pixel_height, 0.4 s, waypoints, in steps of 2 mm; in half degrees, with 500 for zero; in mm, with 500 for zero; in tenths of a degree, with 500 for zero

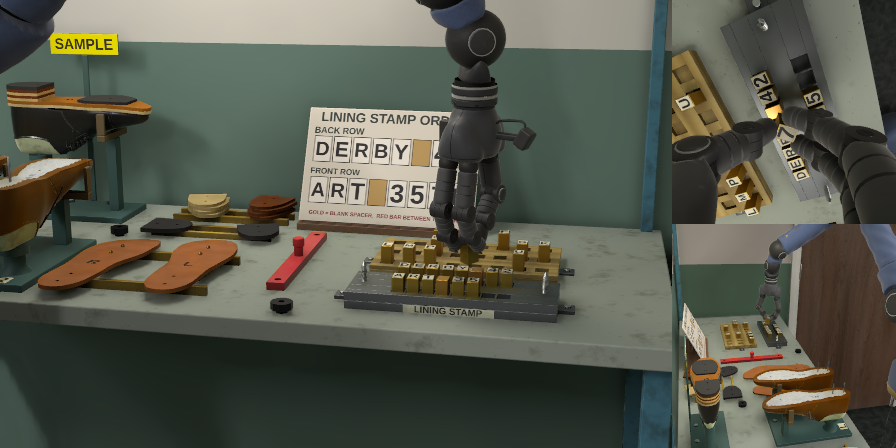R 180 399 1455, 1 100 4, -61 3 -79, 8, tips 0 -18 176, 15 7 177, -15 18 178. Base. Camera 1294, 0 25 97, 100 1 0

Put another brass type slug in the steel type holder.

R490245446501433497492t500505498i500499499m500492497 B500500500
